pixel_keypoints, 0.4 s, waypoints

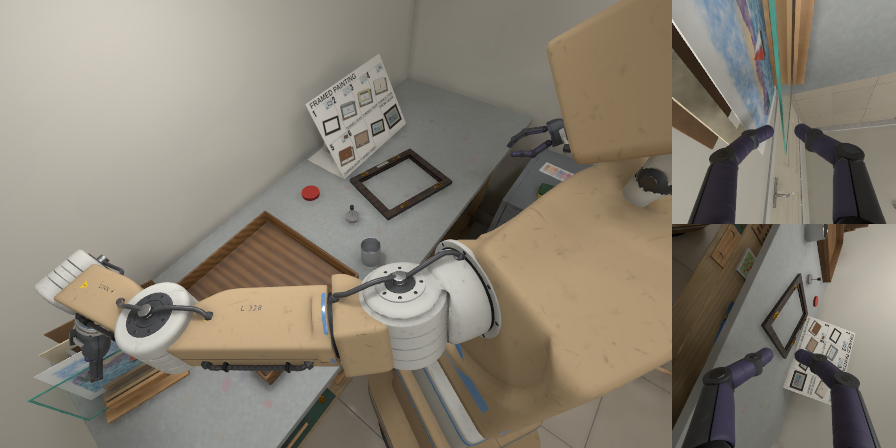R 552 -233 1020, -80 30 51, -59 -54 -61, 24, tips 0 -21 146, 0 20 147. L -506 290 680, -44 73 52, 54 68 -50, 23, tips 0 20 146, 0 -20 147. Base. Camera 872, -7 -62 -78

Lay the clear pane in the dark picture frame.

R720361501678393497674382503t500500500i500501500 L263662515262724514258697514t500500500i500500500 B500501500
